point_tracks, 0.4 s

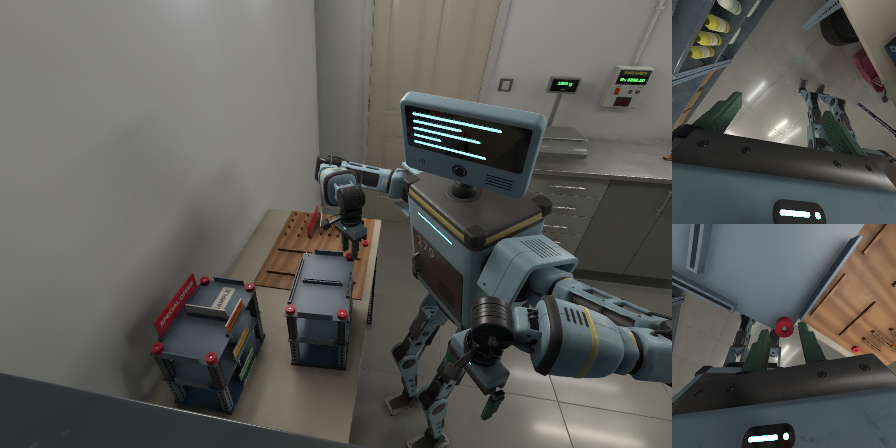R 47 91 1178, 1 82 57, -59 -46 67, 39. L 279 347 746, 0 82 57, -37 -53 76, 110. Base. Camera 1032, 0 -82 -58
0: (349.6, 220.8, 1.110)
1: (354.5, 254.7, 1.159)
2: (343.7, 245.7, 1.198)
10: (479.3, 351.9, 0.677)
11: (447.4, 360.8, 0.795)
12: (487.6, 415.2, 0.696)
base: (0.000, 0.000, 0.000)

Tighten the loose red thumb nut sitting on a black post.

0: (349.6, 220.7, 1.110)
1: (357.8, 250.3, 1.178)
2: (340.3, 249.9, 1.180)
10: (479.3, 352.0, 0.677)
11: (447.4, 360.8, 0.795)
12: (487.6, 415.2, 0.696)
